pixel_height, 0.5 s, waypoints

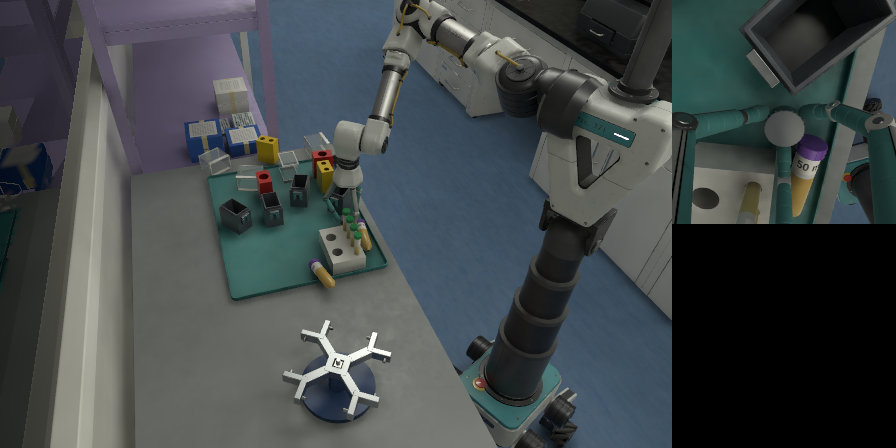R 40 1027 1176, 0 100 0, 99 0 -11, 36, tips 0 -24 200, 21 12 200, -23 13 200. Base. Camera 1054, 1 66 75, 100 -1 0

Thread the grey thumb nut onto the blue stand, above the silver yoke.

R346205082499500500483t500514495i482490494m518488493 B500500500
